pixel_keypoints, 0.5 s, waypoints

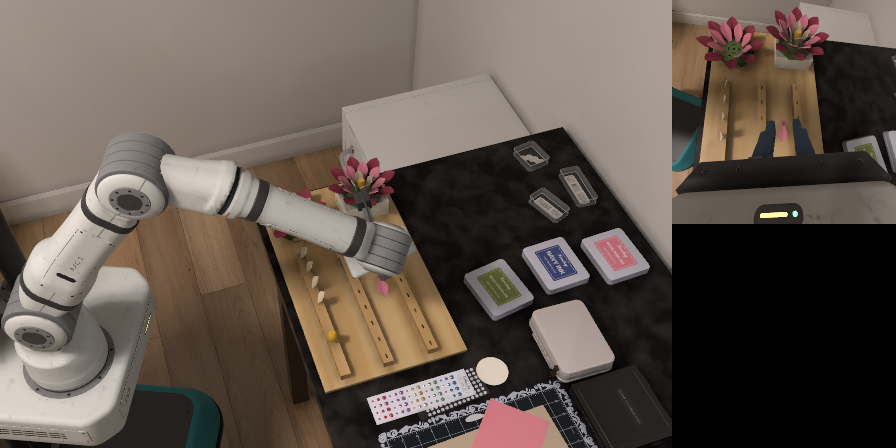R 70 54 1450, -1 8 100, 91 -41 4, 24. Base. Camera 1258, -2 -65 -76

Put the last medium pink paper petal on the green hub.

R564604531538596526561590529 B500500500
